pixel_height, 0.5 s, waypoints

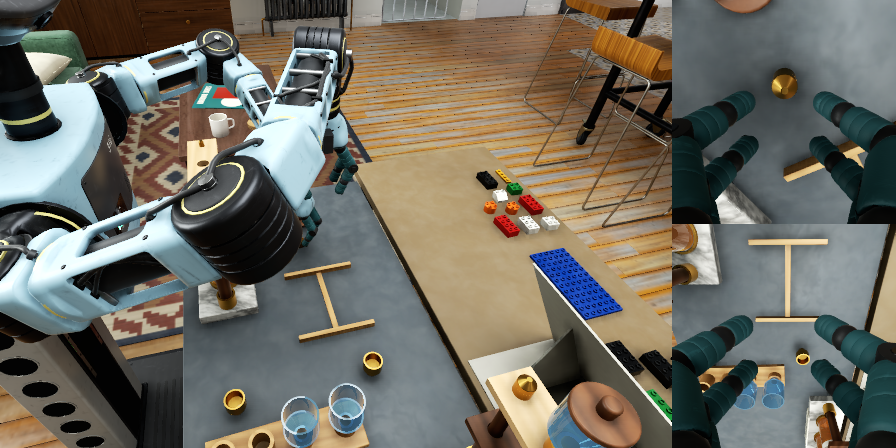R -18 420 577, 0 100 0, 96 0 27, 41, tips 19 -28 131, 19 28 131, -19 28 131, -19 -28 131. L -81 676 720, 0 100 0, 96 0 -26, 38, tips 18 27 131, 19 -27 131, -19 -27 131, -19 28 131. Base. Camera 731, 1 67 75, 100 -2 0

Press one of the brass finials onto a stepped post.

R320182311500500500499t500500500i500500499m500500499r500499499 L296243022500500500488t500495500i500505500m500505500r500495500 B500500500
